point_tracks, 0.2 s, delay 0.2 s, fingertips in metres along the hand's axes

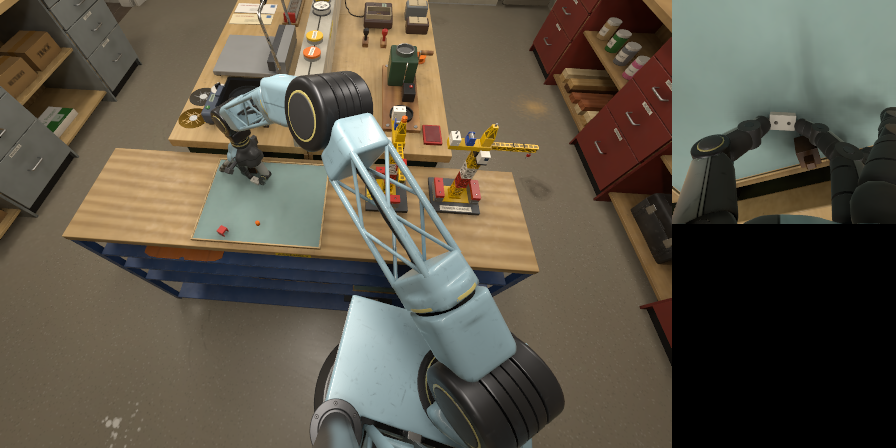R -301 -174 1067, 0 48 88, -89 -40 22, 32, tips 0 -31 176, 30 123 159, 0 25 178, -30 120 161. Base. Camera 1697, 0 -49 -87
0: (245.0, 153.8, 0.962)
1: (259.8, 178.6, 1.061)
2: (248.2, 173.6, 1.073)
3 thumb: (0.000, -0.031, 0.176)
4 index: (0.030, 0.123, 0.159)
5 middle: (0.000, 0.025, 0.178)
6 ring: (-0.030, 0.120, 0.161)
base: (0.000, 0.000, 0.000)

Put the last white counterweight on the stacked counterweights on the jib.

0: (244.5, 151.2, 0.951)
1: (257.6, 175.8, 1.052)
2: (249.3, 172.2, 1.060)
3 thumb: (0.000, -0.025, 0.174)
4 index: (0.030, 0.110, 0.168)
5 middle: (0.000, 0.019, 0.176)
6 ring: (-0.030, 0.113, 0.167)
